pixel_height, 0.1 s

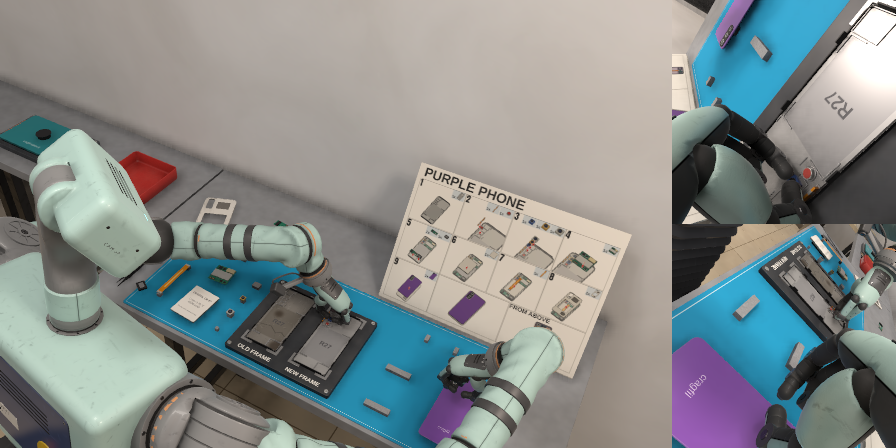R 262 993 693, 0 100 0, -85 0 53, 1, tips 15 29 91, 15 50 92, 6 36 62. L 37 1037 896, -6 98 18, -90 -13 41, 0, tips 15 -29 91, 16 -46 92, 5 -37 55. Base. Camera 1053, 3 66 75, 100 -4 0

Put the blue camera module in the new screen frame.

R458393059500500500501t499500500i500500500m500500500 L331319014500500500500t501495498i500504497m500500500 B500500500
